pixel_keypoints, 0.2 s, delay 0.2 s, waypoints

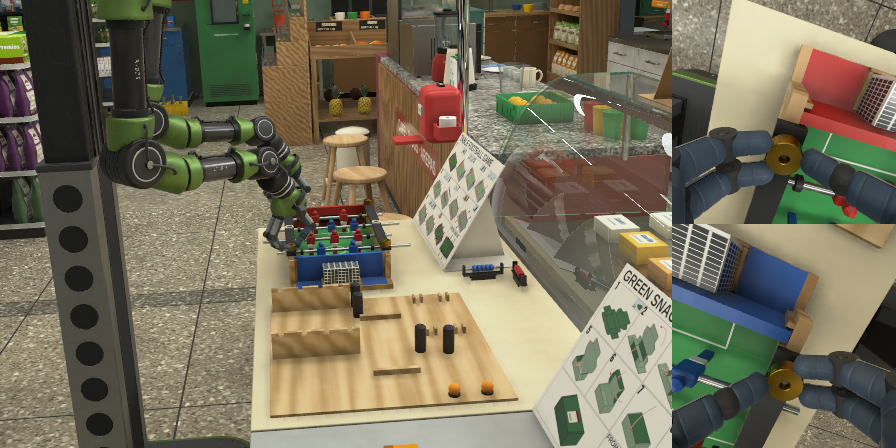R -109 60 2004, 4 95 31, -84 20 -50, 17, tips 0 -19 130, 12 15 131, -12 17 131. L -138 -49 2345, 3 95 30, 96 -12 26, 17, tips 0 19 130, 12 -16 131, -12 -14 131. Base. Camera 1559, -4 -95 -31

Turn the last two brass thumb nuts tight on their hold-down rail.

R452464500459536494451534506t500506497i500498498m500496498 L449412500454474496448473504t500493497i500504498m500501499
